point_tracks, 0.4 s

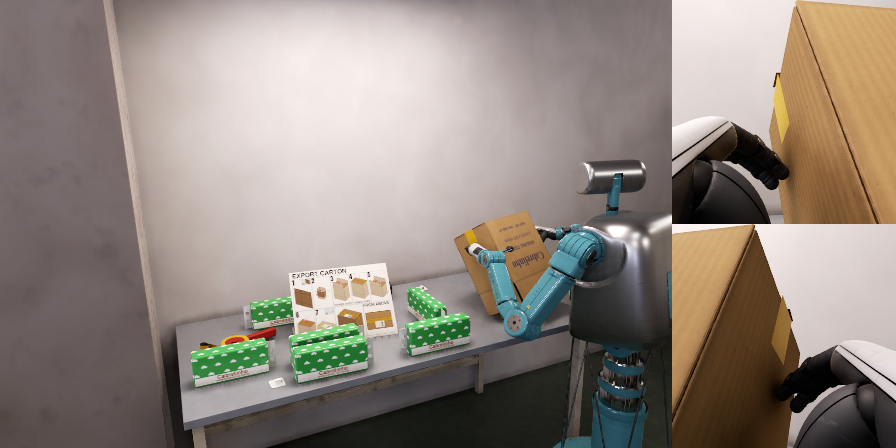R 893 88 2127, -77 64 3, -48 -60 64, 69, tips 14 5 124, 23 89 126, 4 89 125. L 616 144 1933, 37 41 83, 61 58 -55, 69, tips 8 -4 124, 19 -88 125, 4 -88 125. Base. Camera 1607, -5 -98 -21
0: (544.9, 225.5, 2.124)
1: (532.1, 247.8, 2.098)
2: (518.0, 235.8, 2.155)
3: (0.014, 0.005, 0.124)
4: (0.023, 0.089, 0.126)
5: (0.004, 0.089, 0.125)
10: (476.1, 246.4, 1.832)
11: (487.4, 263.2, 1.908)
12: (471.2, 250.4, 1.957)
13: (0.008, -0.004, 0.124)
14: (0.019, -0.088, 0.125)
15: (0.004, -0.088, 0.125)
base: (0.000, 0.000, 0.000)

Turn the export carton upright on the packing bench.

0: (538.8, 227.1, 2.146)
1: (531.5, 249.9, 2.096)
2: (514.9, 242.2, 2.170)
3: (0.029, 0.002, 0.124)
4: (0.025, 0.093, 0.125)
5: (0.004, 0.090, 0.125)
10: (471.2, 247.2, 1.864)
11: (488.1, 264.2, 1.918)
12: (470.5, 256.4, 1.978)
13: (0.015, -0.006, 0.125)
14: (0.021, -0.087, 0.125)
